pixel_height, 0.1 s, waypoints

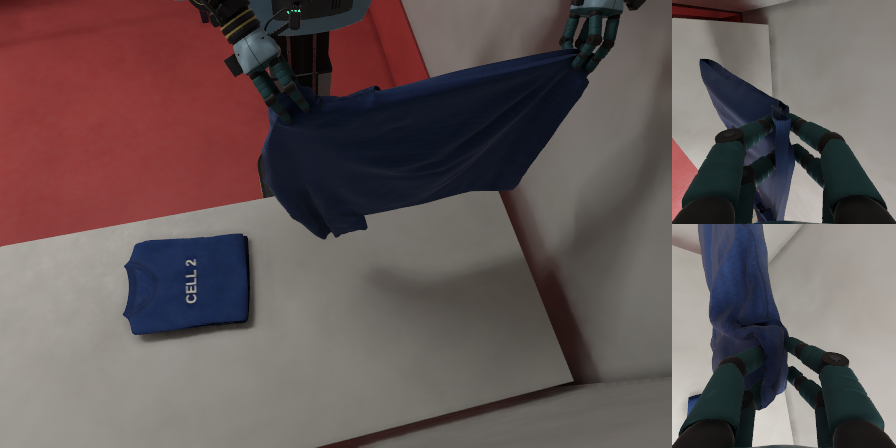R -40 649 476, 55 61 -56, 0 -67 -74, 0, tips 18 -8 132, 19 7 133, -19 7 132, -19 -5 132. L 489 649 598, -8 68 -73, 15 -72 -68, 0, tips 19 5 132, 19 -10 132, -19 0 129, -19 14 130. Base. Camera 1362, 5 93 38, 100 -5 0

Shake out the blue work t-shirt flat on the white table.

R295102761502499500500t501528482i500460470m500462471r500536471 L602053763501500500500t500473483i500540471m500528477r500469481 B500500500
